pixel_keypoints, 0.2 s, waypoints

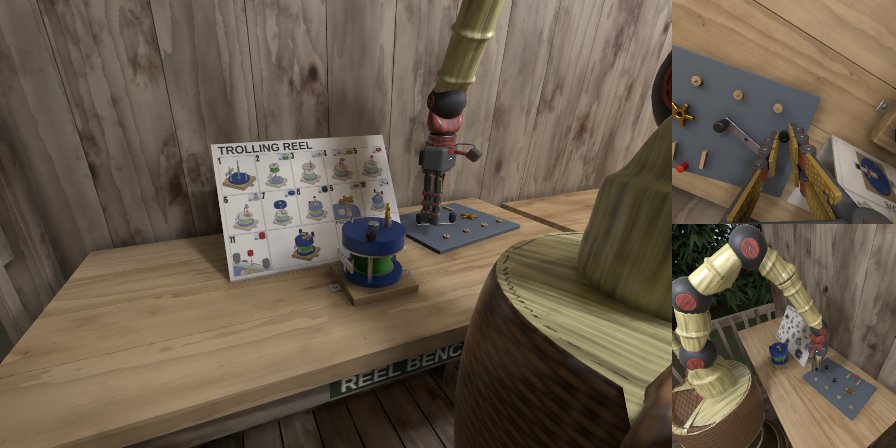R 252 -23 816, 0 92 39, -63 30 -71, 15. Camera 361, -1 -93 -38

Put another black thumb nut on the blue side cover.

R595397457590466458588471458
